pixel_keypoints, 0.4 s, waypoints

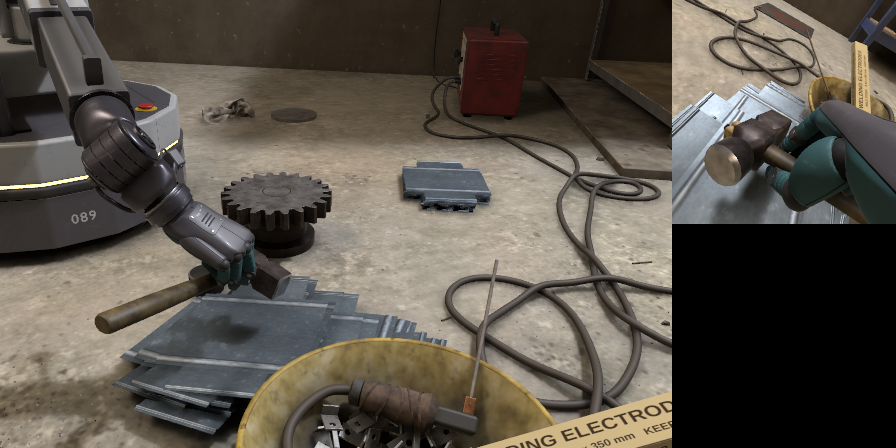R -145 80 784, 4 79 62, 97 12 -22, 1, tips 20 38 120, 22 59 122, 7 48 119, -8 29 63, -18 31 56. Camera 558, 2 -90 -43

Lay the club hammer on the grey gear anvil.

R392441577403536570412536573t500534479i497475490m498495497r499500501l501500501
